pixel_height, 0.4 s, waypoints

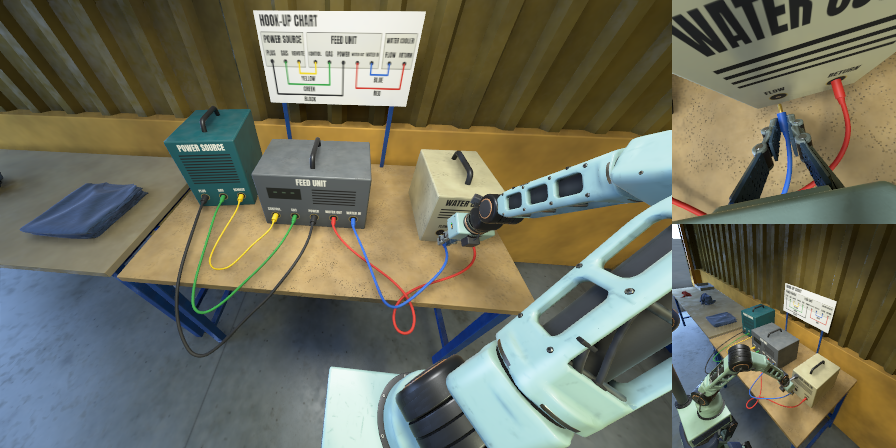R 371 588 482, 3 91 42, 100 1 -8, 15. Base. Camera 662, 0 72 69, 100 0 0

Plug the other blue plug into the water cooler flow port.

R445239074499499500485 B500500500
